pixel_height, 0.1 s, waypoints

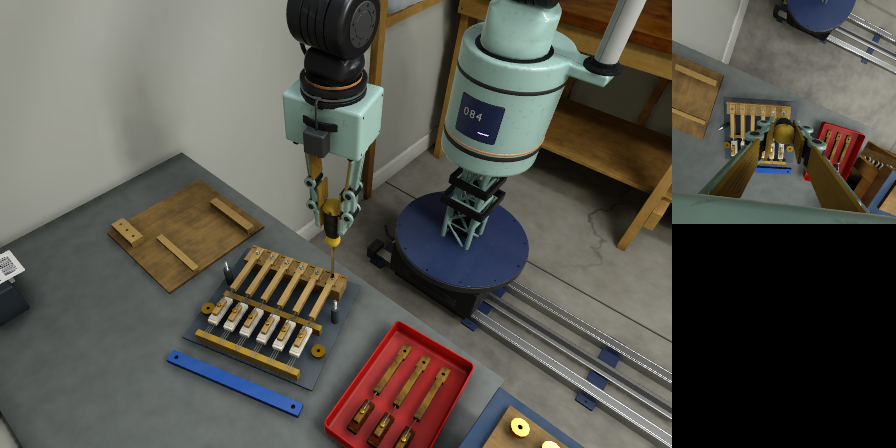R 1 559 565, 0 100 0, 89 0 -45, 31. Base. Camera 785, 1 72 70, 100 -1 0

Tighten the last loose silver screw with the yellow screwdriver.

R332215224499498500491 B500500500
